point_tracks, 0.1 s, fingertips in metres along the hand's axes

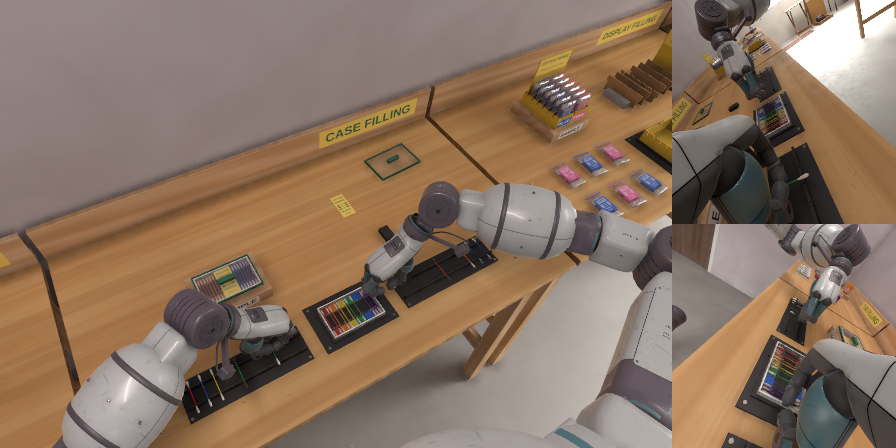R 113 151 1144, -3 63 78, -90 32 -29, 0, tips 24 45 133, 27 72 135, 9 54 92. L -138 265 1048, -3 63 78, -82 43 -38, 0, tips 24 -51 133, 28 -66 135, 9 -55 83. Base. Camera 1025, 3 -62 -79
0: (389.3, 258.2, 1.051)
1: (387.4, 286.5, 1.146)
2: (379.8, 289.5, 1.141)
3 thumb: (0.024, 0.045, 0.133)
4 index: (0.027, 0.072, 0.135)
5 middle: (0.009, 0.054, 0.092)
10: (265.5, 320.8, 0.955)
11: (266.1, 350.1, 1.044)
12: (274.3, 345.2, 1.052)
13 thumb: (0.024, -0.051, 0.133)
14 index: (0.028, -0.066, 0.135)
15 middle: (0.009, -0.055, 0.083)
base: (0.000, 0.000, 0.000)

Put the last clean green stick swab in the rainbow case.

0: (408.7, 249.2, 1.065)
1: (405.6, 277.7, 1.161)
2: (398.3, 280.8, 1.155)
10: (286.3, 310.2, 0.969)
11: (285.1, 339.8, 1.059)
12: (293.0, 335.0, 1.066)
13 thumb: (0.024, -0.053, 0.132)
14 index: (0.028, -0.063, 0.133)
